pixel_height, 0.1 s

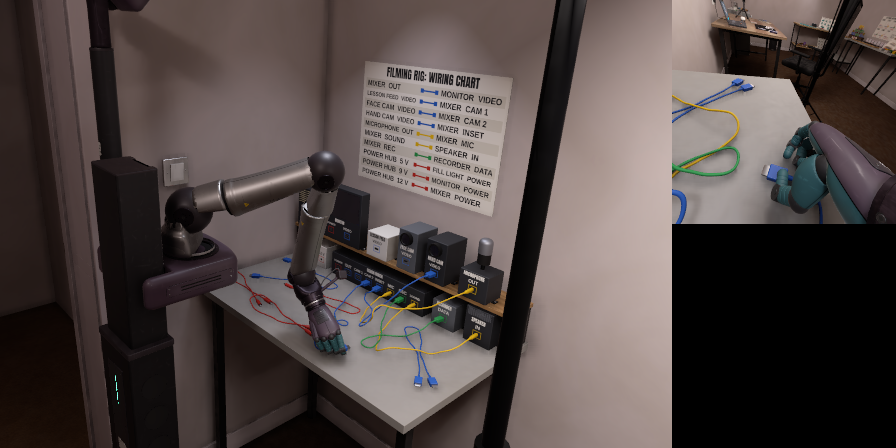R 58 851 1326, 40 91 8, 23 -1 -97, 8, tips 17 30 105, 18 62 108, 6 44 74, -10 41 66, -22 39 60. Base. Camera 858, 2 34 94, 100 -5 0

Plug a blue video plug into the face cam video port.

R341351002505497501504t498497501i500500500m500500500r499500500l500500500 B500500500
